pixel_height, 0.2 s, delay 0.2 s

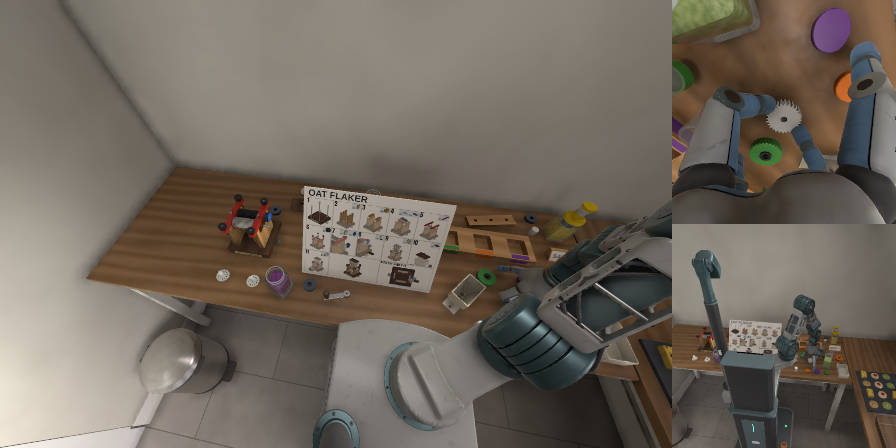R 544 729 230, 0 100 0, -100 0 -5, 35, tips 0 -27 156, 102 0 154, 0 27 157, -103 0 154. Base. Head 10 55. Camera 767, 0 82 57, 100 0 0

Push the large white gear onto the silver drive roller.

R510286110501485502485t500512495i496500502m500481491r505500502 B500500500
